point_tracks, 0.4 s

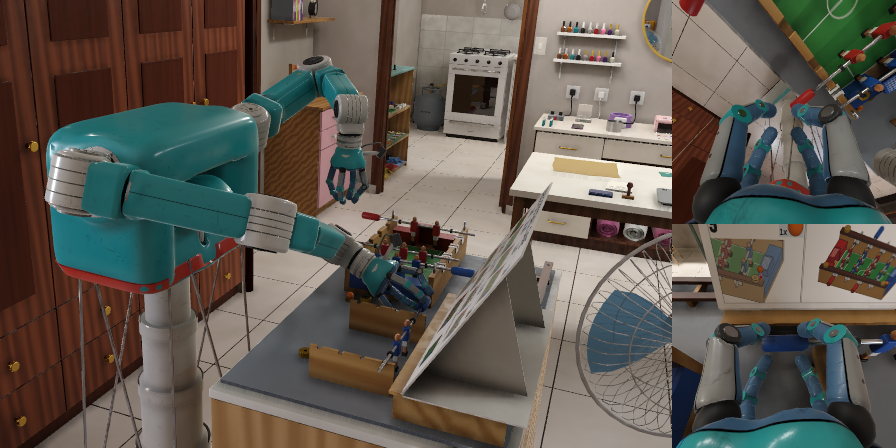R 169 158 1394, 81 54 -22, -59 75 -31, 44, tips 0 -29 123, 28 0 123, 0 29 123, -29 0 123. L 25 -65 1671, -5 94 34, 93 17 -33, 27, tips 0 20 123, 20 0 123, 0 -20 123, -20 0 123. Base. Camera 675, 4 -94 -33
0: (370.1, 268.2, 1.420)
1: (427.7, 289.0, 1.404)
2: (410.3, 314.0, 1.383)
3: (0.000, -0.029, 0.123)
4: (0.028, 0.000, 0.123)
5: (0.000, 0.029, 0.123)
6: (-0.029, 0.000, 0.123)
10: (347.9, 147.7, 1.631)
11: (354.3, 197.7, 1.663)
12: (336.2, 194.8, 1.679)
13: (0.000, 0.020, 0.123)
14: (0.020, 0.000, 0.123)
15: (0.000, -0.020, 0.123)
16: (-0.020, 0.000, 0.123)
base: (0.000, 0.000, 0.000)

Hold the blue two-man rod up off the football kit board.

0: (370.2, 268.0, 1.420)
1: (426.2, 291.1, 1.402)
2: (412.0, 311.4, 1.385)
3: (0.000, -0.022, 0.123)
4: (0.022, 0.000, 0.123)
5: (0.000, 0.022, 0.123)
6: (-0.023, 0.000, 0.123)
10: (348.0, 147.6, 1.631)
11: (354.3, 197.6, 1.663)
12: (336.3, 194.6, 1.679)
16: (-0.021, 0.000, 0.124)
